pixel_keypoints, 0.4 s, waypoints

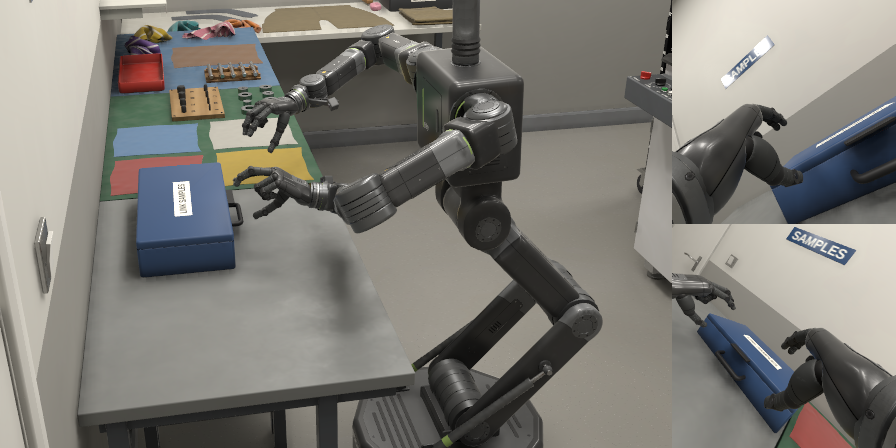R -190 -213 2244, -45 88 -11, -52 -36 -77, 81, tips 15 -1 125, 24 95 125, 6 95 125, -10 40 66, -21 39 59. L -197 -60 2019, -90 44 7, 42 79 45, 78, tips 15 0 124, 24 -94 126, 7 -94 125, -10 -40 66, -21 -39 60. Base. Camera 1808, -1 -90 -44

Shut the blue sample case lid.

R450304497439380498414350496t500499500i500501500m500501500r500500500l500500500 L471403471440472478413418479t500503500i500498500m500498500r500500500l500500500 B500500500
